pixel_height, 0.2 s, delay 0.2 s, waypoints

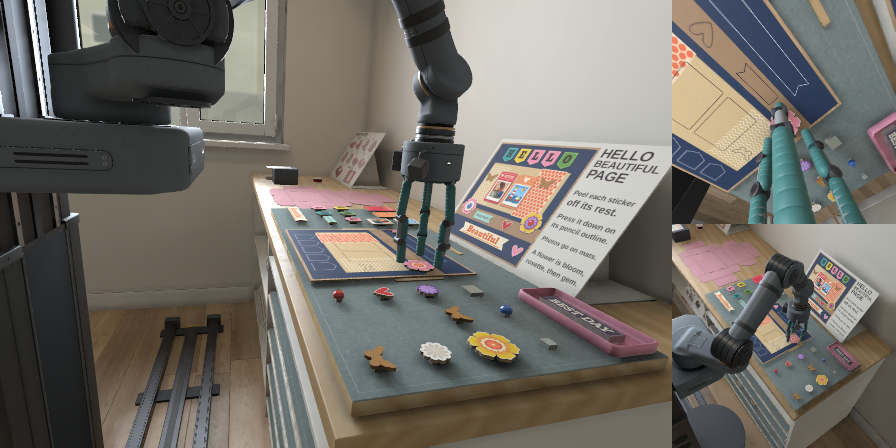R 166 203 617, 0 100 -1, 96 0 27, 59. Base. Camera 251, 2 25 97, 100 -7 0

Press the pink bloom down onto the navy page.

R415252048500500500471 B500499500
